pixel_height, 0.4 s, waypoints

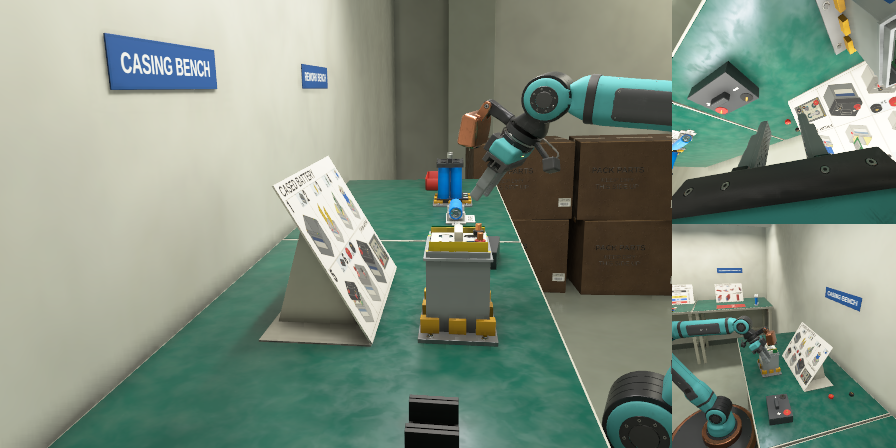R 286 206 1164, -45 82 36, -60 3 -80, 38. Camera 403, -1 22 98, 100 4 0

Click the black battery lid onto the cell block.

R484198172495550507500
